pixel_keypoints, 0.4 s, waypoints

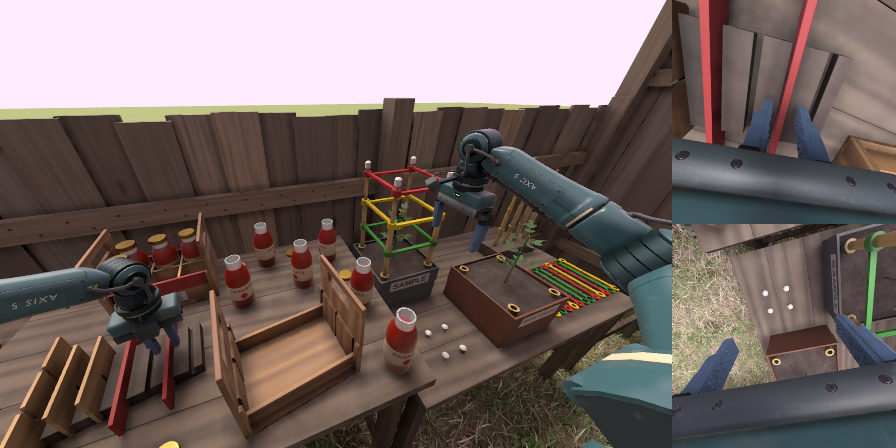R 291 24 555, 0 87 49, -34 -47 82, 110. L -390 276 515, -1 87 50, 86 -25 44, 26. Base. Camera 563, 0 -87 -50

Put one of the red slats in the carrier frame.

R629444500 L311633517344676515321691516 B499500500
